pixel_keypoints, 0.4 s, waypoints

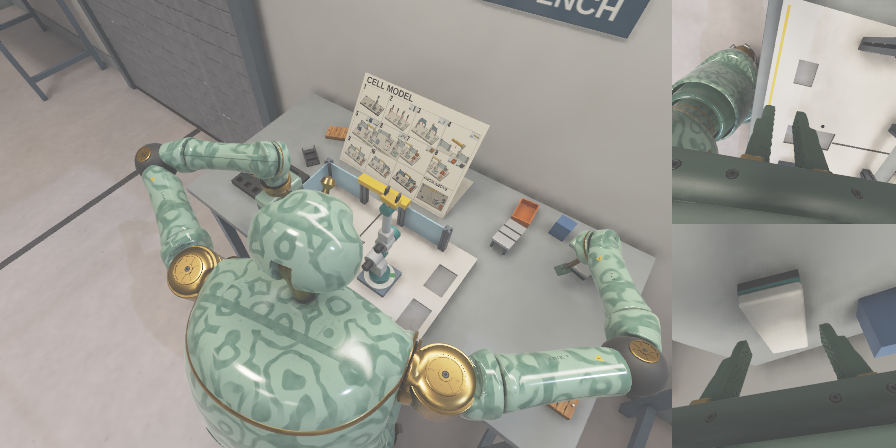R 688 90 967, 54 18 82, -54 -67 51, 72. L -128 -17 943, 6 57 82, 65 -65 40, 20. Base. Camera 909, -7 -57 -82

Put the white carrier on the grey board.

R753546516763566522742541506 L441444500 B500500500
